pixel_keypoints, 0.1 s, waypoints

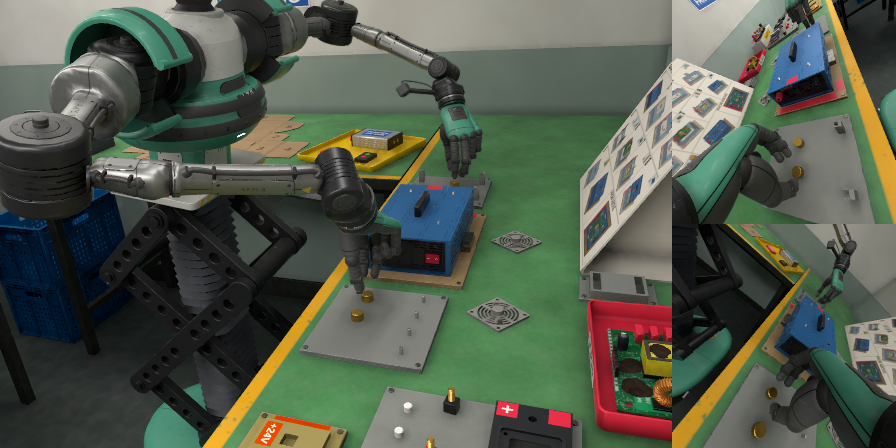R 43 80 891, 8 91 40, 36 -41 84, 31, tips 15 24 124, 24 70 125, 6 70 125, -10 41 66, -22 40 59. L 264 -124 1303, 10 90 42, -16 -40 90, 32, tips 15 -23 125, 24 -70 126, 6 -70 126, -10 -40 66, -21 -39 59. Base. Camera 492, -8 -91 -41

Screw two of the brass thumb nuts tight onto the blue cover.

R523477510524595512534573507t500500500i500500500m500500500r500500499l500500500 L616345504612417506622429502t500500500i500500500m500500500r500500500l501501499 B500500500
